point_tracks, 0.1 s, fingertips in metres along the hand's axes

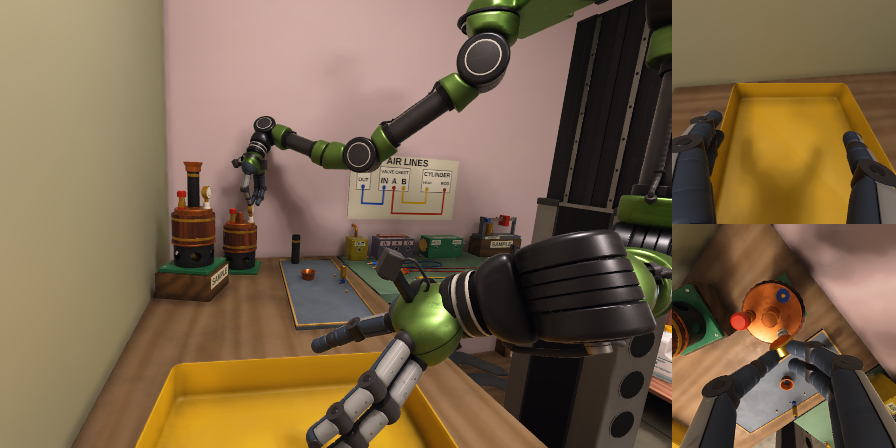R -268 -75 1061, -7 98 19, 35 -15 93, 8, tips 0 -14 146, 12 11 145, -12 11 147. L -9 156 326, -85 53 1, -9 -16 98, 126, tips 0 75 145, 12 -74 147, -12 -74 147. Base. Camera 361, 6 -98 -18
0: (252.7, 161.9, 1.039)
1: (249.2, 200.0, 1.048)
2: (254.2, 199.3, 1.074)
3 thumb: (0.000, -0.014, 0.146)
4 index: (0.012, 0.011, 0.145)
5 middle: (-0.012, 0.011, 0.147)
10: (428.8, 316.8, 0.325)
11: (322.0, 342.8, 0.398)
12: (331.4, 440.1, 0.254)
13 thumb: (0.000, 0.075, 0.145)
14 index: (0.012, -0.074, 0.147)
15 middle: (-0.012, -0.074, 0.147)
base: (0.000, 0.000, 0.000)

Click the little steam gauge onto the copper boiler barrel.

0: (252.7, 167.0, 1.042)
1: (249.4, 205.1, 1.050)
2: (254.4, 204.3, 1.075)
3 thumb: (0.000, -0.013, 0.145)
4 index: (0.012, 0.012, 0.147)
5 middle: (-0.012, 0.012, 0.147)
10: (427.6, 316.8, 0.325)
11: (321.1, 342.9, 0.398)
12: (330.1, 440.2, 0.254)
